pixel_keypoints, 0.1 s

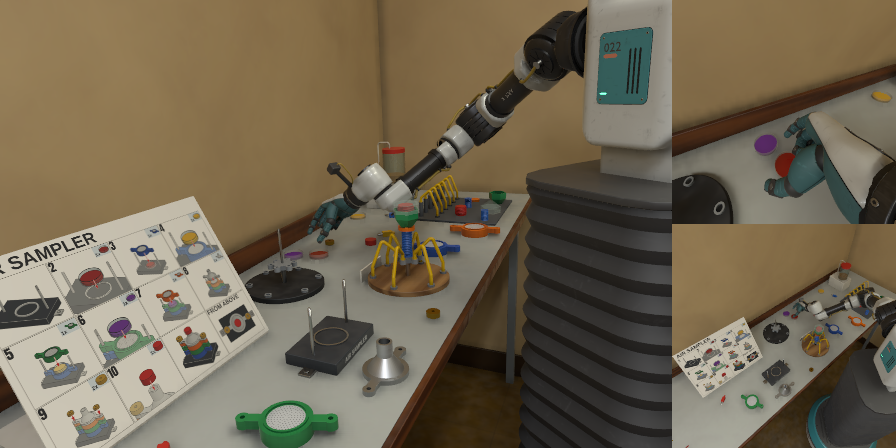R -54 27 1338, -52 86 3, -34 -23 91, 49, tips 15 3 124, 15 91 125, 6 43 75, -10 40 66, -22 39 60. Base. Camera 461, -7 -96 -28

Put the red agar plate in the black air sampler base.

R505466511486527509478516514t500500500i500500500m500500499r500500500l500500500 B500500500
